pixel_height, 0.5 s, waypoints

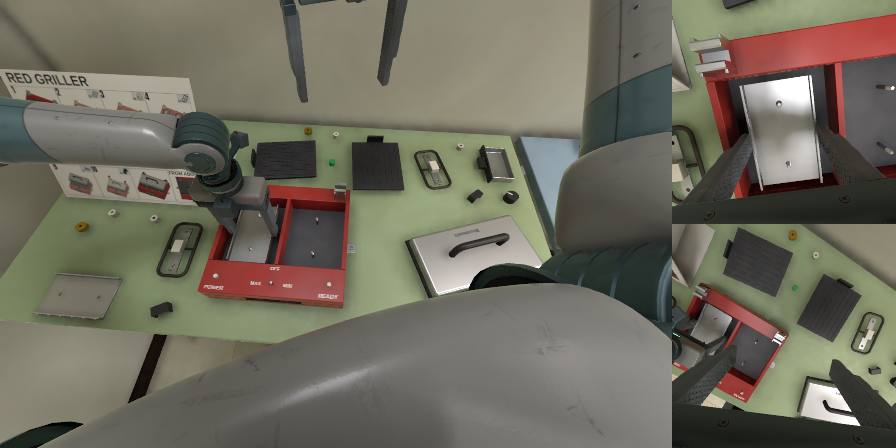R 13 257 404, 0 100 0, 95 0 32, 128. L -194 536 284, 1 100 -1, 100 -1 -8, 89. Base. Camera 589, 0 87 48, 100 0 0

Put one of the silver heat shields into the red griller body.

R343082332 L253230042500500500490 B500500500
